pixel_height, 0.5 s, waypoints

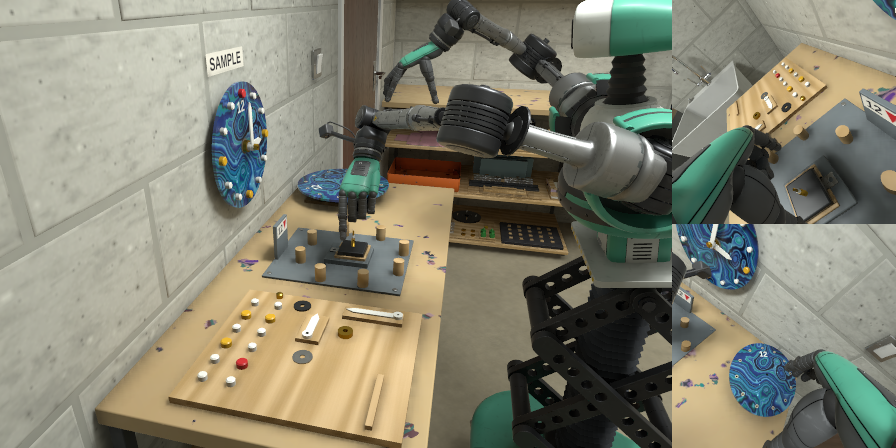R 188 233 1252, 0 100 0, -97 0 25, 96, tips 15 -12 123, 21 106 124, 4 106 125, -13 107 122, -28 104 102. L 32 437 949, -1 100 0, 30 0 95, 66, tips 15 7 124, 15 -103 124, 6 -44 74, -10 -40 66, -22 -39 59. Base. Camera 528, 0 42 91, 100 0 0

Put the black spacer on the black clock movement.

R410097295 L324249084500540499464t501476482i501525483m500500500r500500500l500500500 B500500500
